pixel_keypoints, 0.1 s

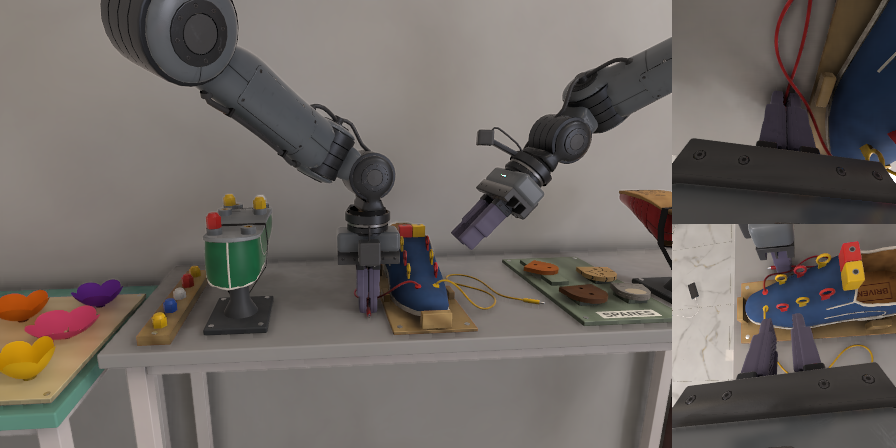R 207 19 712, -68 73 8, -14 -23 96, 20. L 51 128 724, 2 97 24, 100 -2 0, 6. Base. Camera 311, -2 -97 -24

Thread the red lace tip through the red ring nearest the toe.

R681434500 L530511501536617501525618501 B500500500
